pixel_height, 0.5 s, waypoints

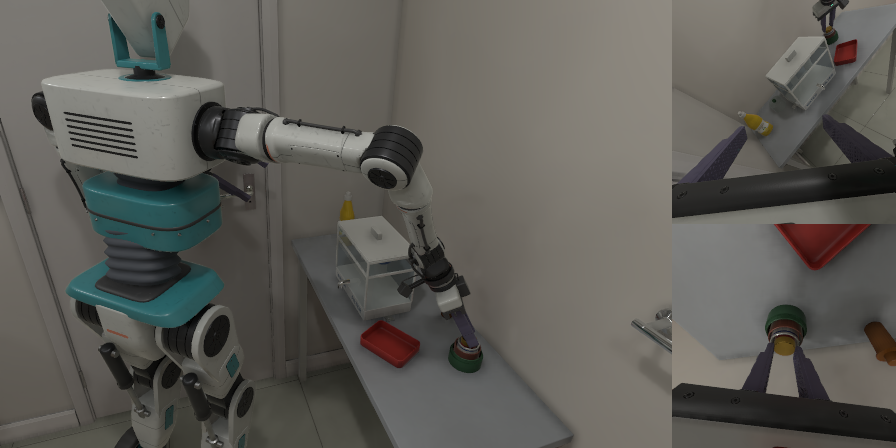R 346 691 785, 51 86 -4, 8 0 100, 33. L -218 467 1167, 82 57 4, -25 42 -87, 128. Camera 773, 2 46 89, 100 -4 0

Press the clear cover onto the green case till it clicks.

R469335078500500500524 L254179305500500500500
